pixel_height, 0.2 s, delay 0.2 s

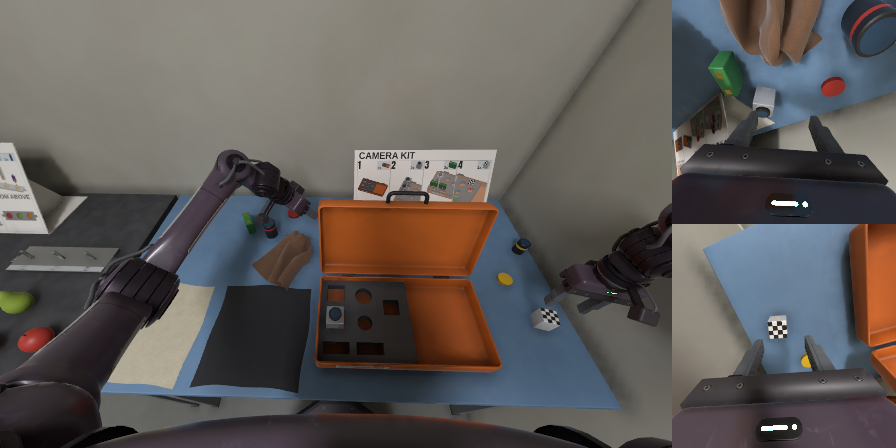R 528 539 226, 0 100 0, -97 0 26, 58. L -99 546 538, 34 86 38, -74 -1 68, 73. Base. Head 0 49. Camera 662, 0 75 66, 100 0 0

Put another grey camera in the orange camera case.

R566303123 L317209102499514501495 B500500500 E500500
